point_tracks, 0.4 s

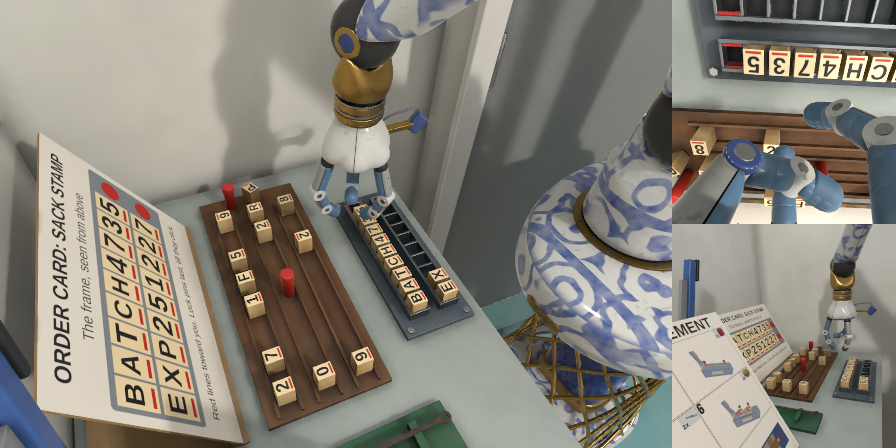R 21 -30 677, -4 68 74, -8 73 -68, 36, tips 0 29 102, 22 12 146, -21 12 146. Base. Camera 568, 1 -68 -73
0: (355.8, 133.2, 0.589)
1: (350.7, 188.3, 0.696)
2: (348.4, 216.0, 0.658)
3: (0.000, 0.029, 0.102)
4: (0.022, 0.012, 0.146)
5: (-0.021, 0.012, 0.146)
base: (0.000, 0.000, 0.000)

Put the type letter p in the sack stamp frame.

0: (298.7, 111.4, 0.618)
1: (308.2, 168.1, 0.725)
2: (293.0, 191.6, 0.689)
3: (0.000, 0.028, 0.102)
4: (0.021, 0.012, 0.146)
